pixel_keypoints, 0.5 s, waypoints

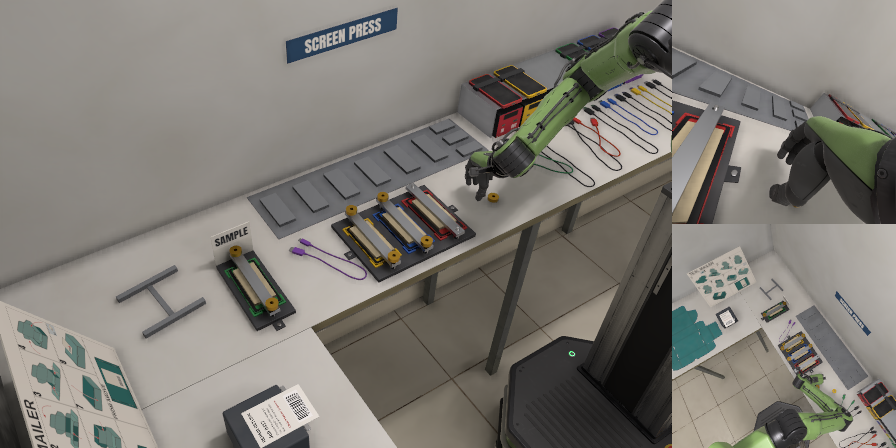R 340 -88 1627, -4 67 75, -14 -74 66, 38, tips 14 21 125, 24 73 125, 6 73 126, -10 40 66. Base. Camera 1128, -1 -71 -70

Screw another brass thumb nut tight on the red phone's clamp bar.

R666389509662460505652433509t500500500i500500500m500500500r500500500
